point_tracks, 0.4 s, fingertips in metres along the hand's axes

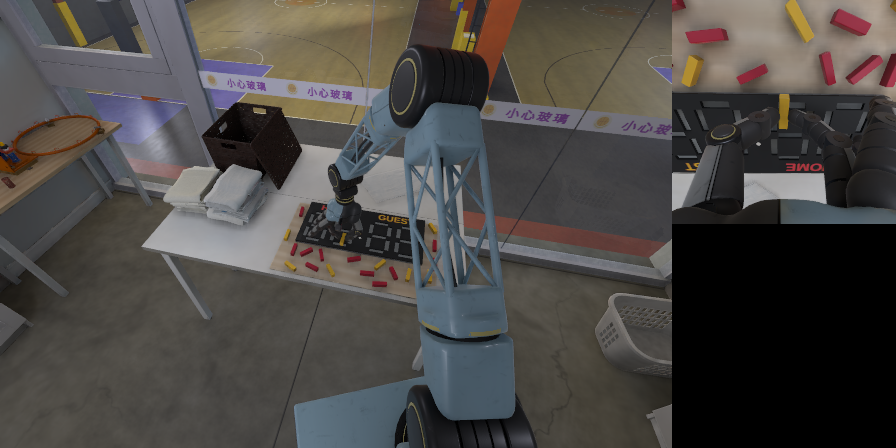R 26 41 1123, -1 68 73, -96 -20 18, 9, tips 0 -18 176, 30 114 166, 0 15 178, -30 114 166. Camera 929, 0 -68 -73
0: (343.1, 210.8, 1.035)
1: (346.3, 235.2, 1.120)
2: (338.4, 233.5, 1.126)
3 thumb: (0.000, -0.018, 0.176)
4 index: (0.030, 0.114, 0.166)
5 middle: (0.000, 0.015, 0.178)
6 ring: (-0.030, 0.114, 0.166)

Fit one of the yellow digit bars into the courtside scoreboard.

0: (371.3, 209.8, 1.039)
1: (371.1, 234.0, 1.125)
2: (365.7, 232.9, 1.129)
3 thumb: (0.000, -0.013, 0.174)
5 middle: (0.000, 0.009, 0.176)
